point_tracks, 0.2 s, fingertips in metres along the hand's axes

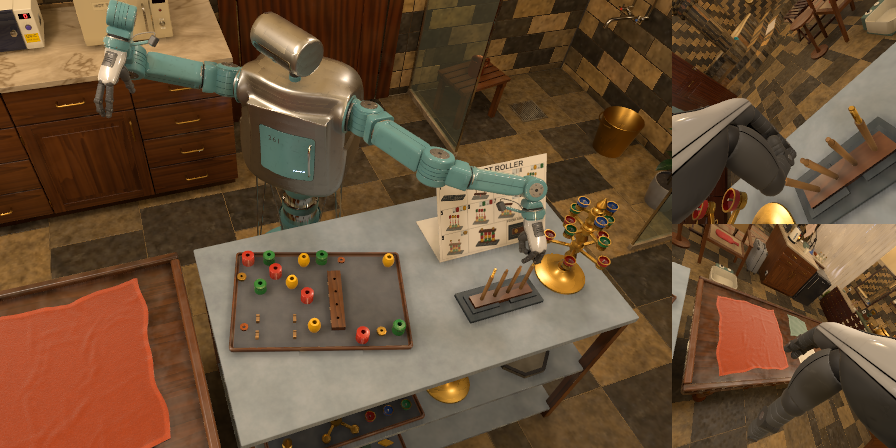R -591 -336 1533, -7 66 75, -35 69 -64, 96, tips 15 -12 123, 21 106 124, 4 106 125. L 561 106 1668, -7 66 75, -33 -72 60, 0, tips 22 -45 81, 17 -48 124, 6 -44 75. Base. Camera 2281, 7 -66 -75
0: (108.3, 61.6, 1.443)
1: (130.8, 88.7, 1.570)
2: (105.7, 112.0, 1.496)
3 thumb: (0.015, -0.012, 0.123)
4 index: (0.021, 0.106, 0.124)
5 middle: (0.004, 0.106, 0.125)
10: (537.5, 232.5, 1.578)
11: (522.0, 256.0, 1.674)
12: (525.6, 261.1, 1.662)
13 thumb: (0.022, -0.045, 0.081)
14 index: (0.017, -0.048, 0.124)
15 middle: (0.006, -0.044, 0.075)
base: (0.000, 0.000, 0.000)

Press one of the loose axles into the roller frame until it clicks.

0: (108.2, 61.6, 1.443)
1: (130.8, 88.7, 1.570)
2: (105.7, 112.0, 1.496)
10: (536.1, 236.0, 1.590)
11: (520.8, 259.1, 1.686)
12: (524.4, 264.3, 1.674)
13 thumb: (0.022, -0.044, 0.081)
14 index: (0.017, -0.046, 0.124)
15 middle: (0.006, -0.043, 0.075)
